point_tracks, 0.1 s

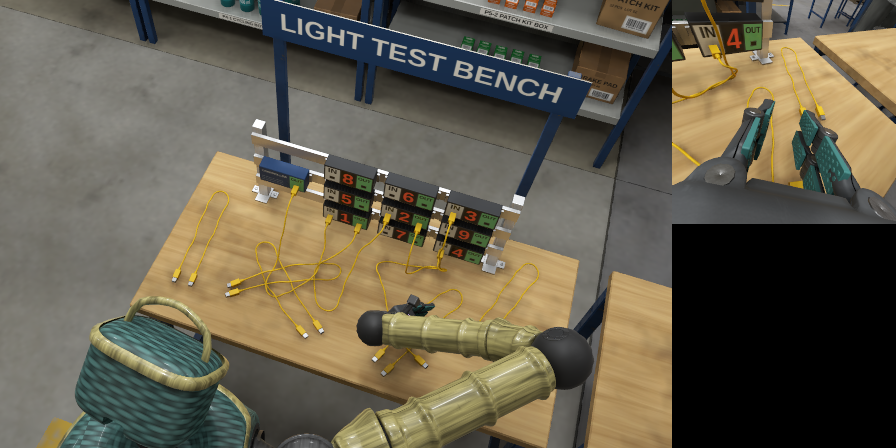R 248 249 1802, 68 0 74, 47 77 -43, 36. Base. Camera 2591, 3 -54 -84
0: (401.1, 322.1, 1.714)
1: (422.9, 308.5, 1.815)
2: (434.1, 325.9, 1.790)
base: (0.000, 0.000, 0.000)

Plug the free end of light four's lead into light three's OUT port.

0: (401.5, 316.1, 1.716)
1: (426.2, 315.1, 1.813)
2: (431.0, 334.7, 1.785)
